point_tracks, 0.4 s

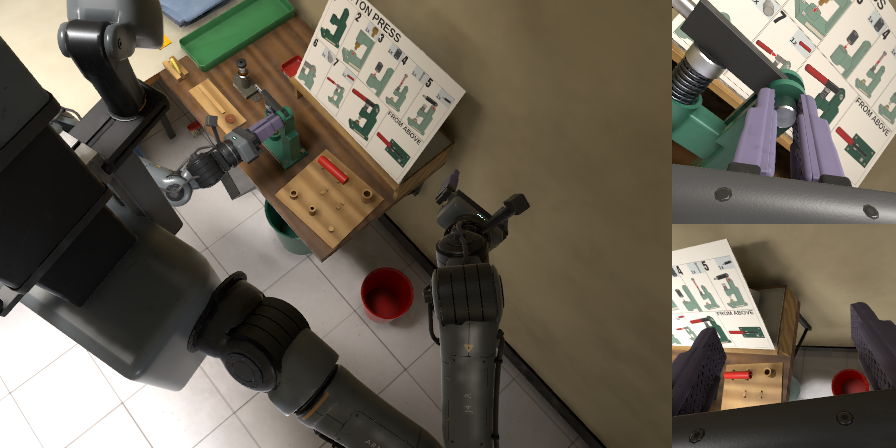R 240 -46 908, 30 -47 83, 79 61 6, 94. L -150 -250 1292, 76 -60 25, 54 38 -75, 16. Base. Camera 1310, 3 -36 -93
0: (467.8, 230.0, 0.808)
1: (448.6, 175.9, 0.904)
2: (499.7, 216.6, 0.911)
10: (234.1, 148.4, 1.262)
11: (277.2, 122.7, 1.279)
12: (270.4, 119.2, 1.306)
base: (0.000, 0.000, 0.000)

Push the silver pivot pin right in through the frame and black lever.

10: (234.1, 148.4, 1.262)
11: (278.8, 123.5, 1.272)
12: (268.9, 118.4, 1.312)
